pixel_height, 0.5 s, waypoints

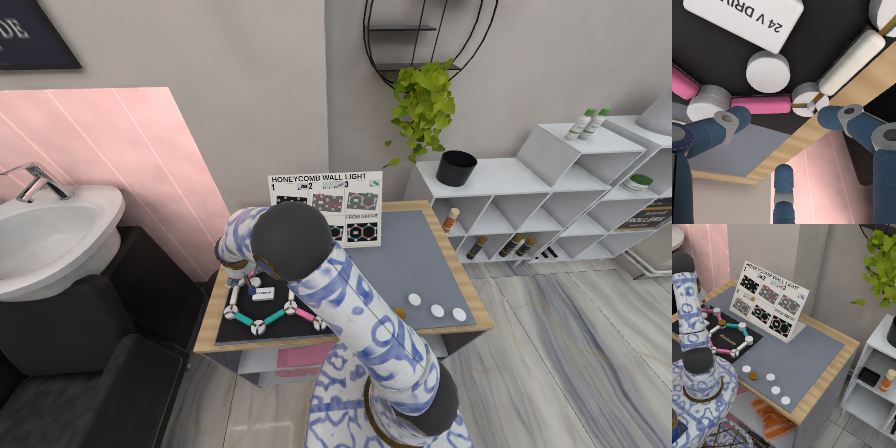R -310 661 396, -25 92 31, -97 -23 -10, 62, tips 0 -39 147, 34 20 146, -34 19 146. Base. Head -4 47. Camera 749, 0 73 68, 100 0 0

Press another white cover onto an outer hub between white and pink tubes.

R248272076511490502501t500500500i500500500m499500500 B500500500 E499500
